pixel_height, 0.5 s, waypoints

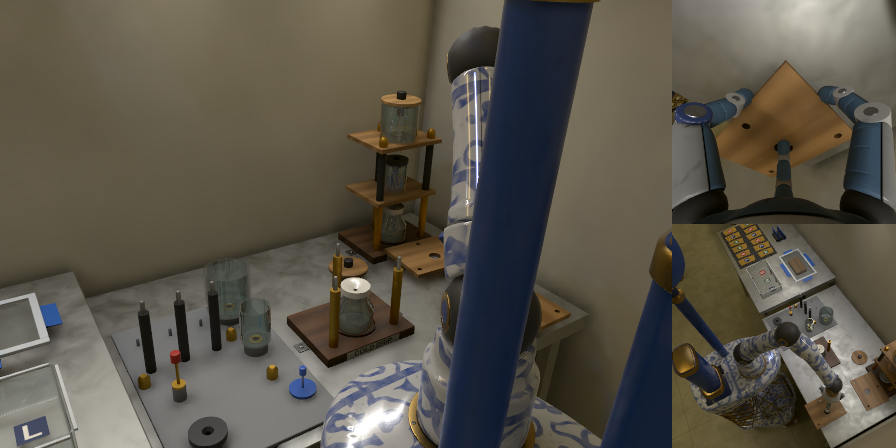R 323 621 984, 4 100 0, 68 -3 73, 81, tips 0 -47 146, 44 25 146, -42 24 146. Base. Camera 676, 1 43 90, 100 -3 0

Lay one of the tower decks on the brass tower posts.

R468252148499553500485t500522495i470484492m529484491 B500500500
